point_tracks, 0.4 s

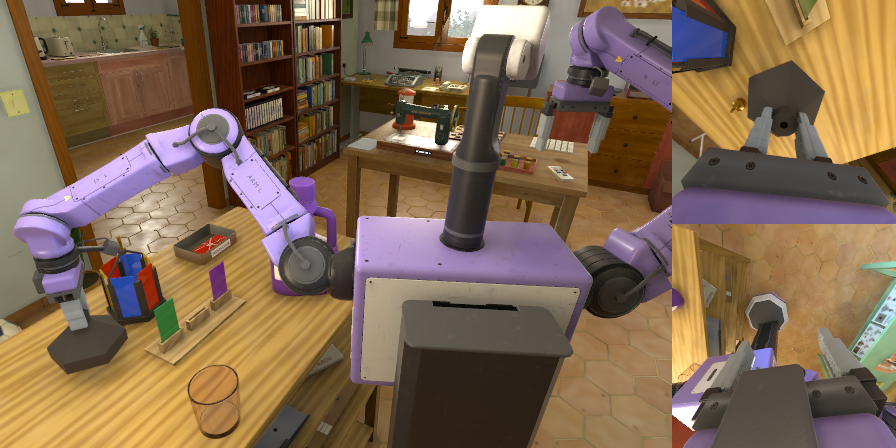R 479 -164 859, -1 88 48, 100 4 -6, 94. L -512 184 827, -1 88 48, 39 44 -81, 34. Base. Camera 706, 1 -88 -47
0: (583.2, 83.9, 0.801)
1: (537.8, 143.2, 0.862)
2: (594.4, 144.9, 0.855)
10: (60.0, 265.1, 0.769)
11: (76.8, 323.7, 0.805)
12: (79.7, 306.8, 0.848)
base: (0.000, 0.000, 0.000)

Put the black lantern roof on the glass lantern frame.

0: (583.6, 84.0, 0.801)
1: (538.2, 143.3, 0.862)
2: (594.7, 145.1, 0.855)
10: (42.8, 205.5, 0.722)
11: (64.9, 265.1, 0.773)
12: (62.4, 260.5, 0.786)
